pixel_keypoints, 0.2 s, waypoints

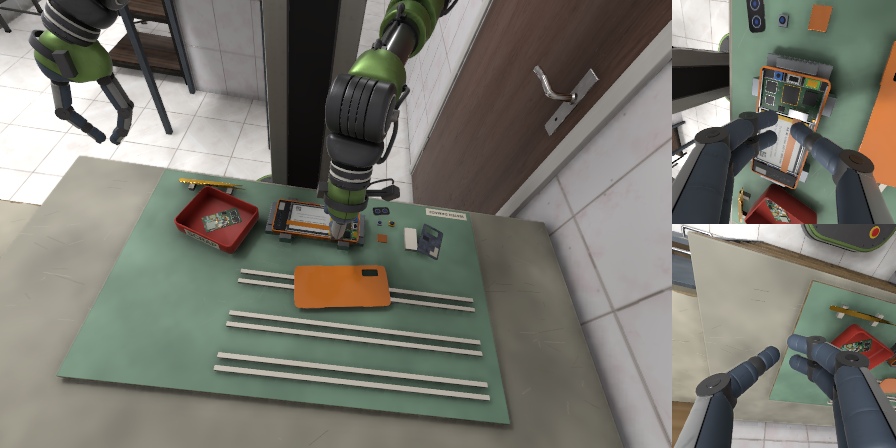R -384 -153 544, -5 75 66, 96 -15 25, 8, tips 0 -13 145, 12 12 147, -12 12 147. L -3 -14 600, -15 29 95, -3 96 -29, 12, tips 0 15 146, 12 -14 147, -12 -14 147. Base. Camera 1388, 13 -56 -82

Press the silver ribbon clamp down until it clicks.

R237246500t500500500i500500500m500500500 L507454491497499498498470496t500500500i500500500m500500500 B500500500
